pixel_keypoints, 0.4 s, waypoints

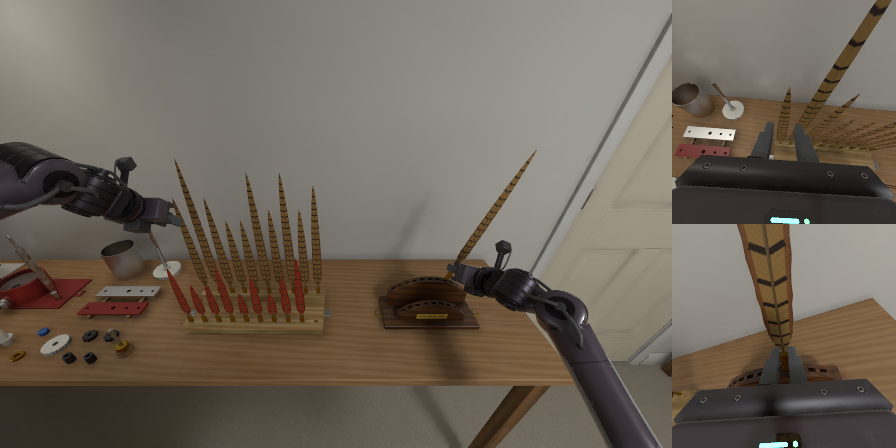R 343 130 718, -13 -4 99, 96 24 14, 11. L -418 -5 623, 0 23 97, 100 0 0, 28. Base. Head 0 31. Camera 650, 0 -85 -53

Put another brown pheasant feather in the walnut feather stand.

R645583505612566505619568503 L304474545351493537328493537 B500500500
